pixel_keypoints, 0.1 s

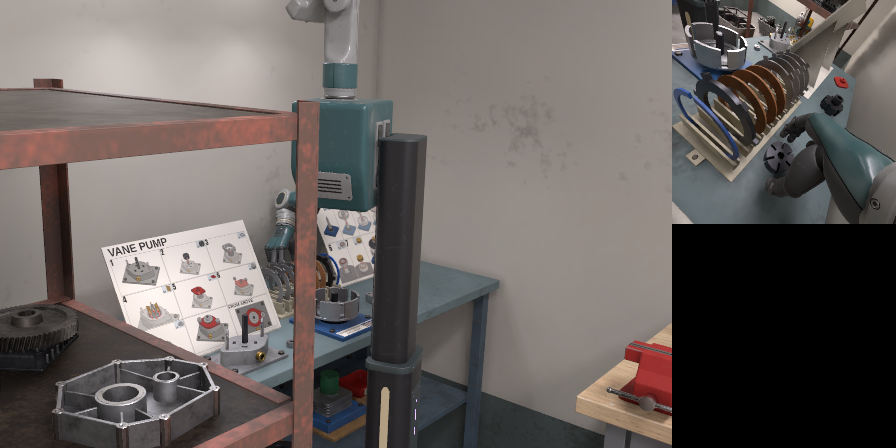R -144 143 2229, 18 98 13, -45 20 -87, 66, tips 15 6 124, 24 87 125, 6 88 125, -10 40 66, -21 39 60. Base. Camera 706, 3 -97 -23

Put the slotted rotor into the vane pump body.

R442514499458566501442578497t500499500i500500500m500500500r500500500l500500500
